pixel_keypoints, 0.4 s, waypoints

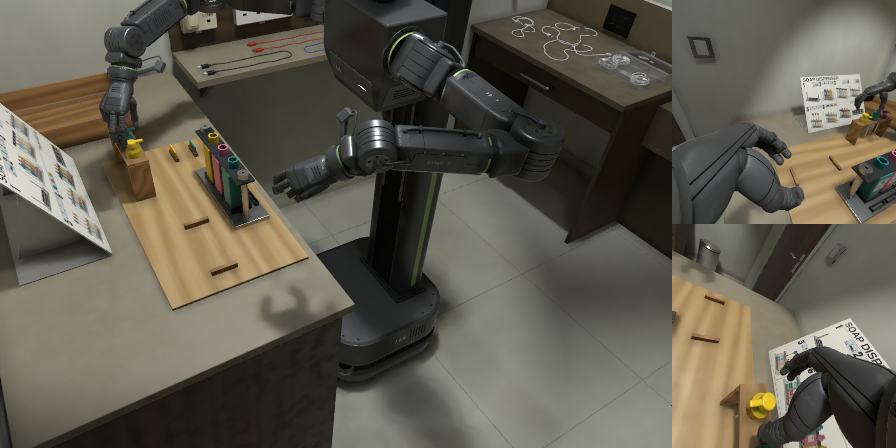R -484 -214 1285, -4 74 67, -15 65 -74, 62, tips 12 2 104, 20 77 106, 6 77 105, -8 33 55, -18 33 50. L -85 -79 1047, -37 18 91, 85 -32 41, 36, tips 12 -15 104, 20 -63 106, 5 -63 106, -9 -34 56, -18 -33 50. Base. Camera 1698, 4 -75 -66

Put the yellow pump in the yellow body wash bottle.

R283297505299351507289382502t500501500i500500500m500500500r500500500l500500500 L476410500t500501501m500499500l500500500 B500500500
